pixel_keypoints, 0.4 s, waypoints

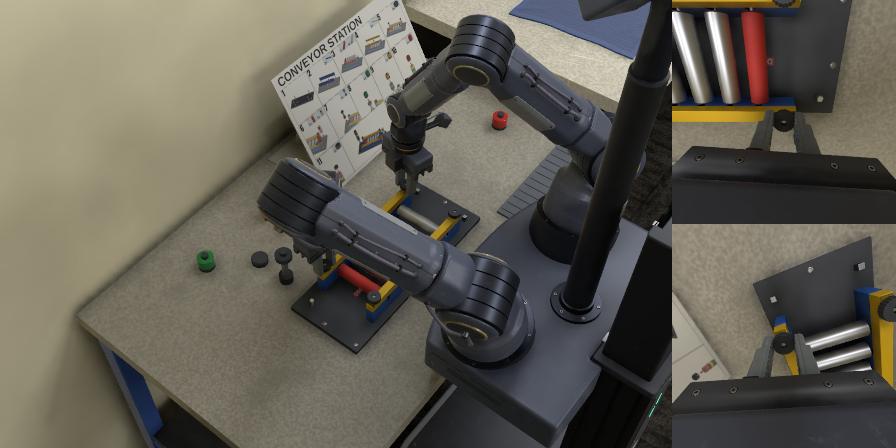R 148 -84 1829, 3 63 77, 58 62 -53, 26. L -23 79 1702, 4 63 77, -70 57 -43, 24. Base. Camera 1447, -3 -63 -77

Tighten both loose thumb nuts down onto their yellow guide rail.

R570380499559427502578453497 L485501500477572498498546502 B500500500
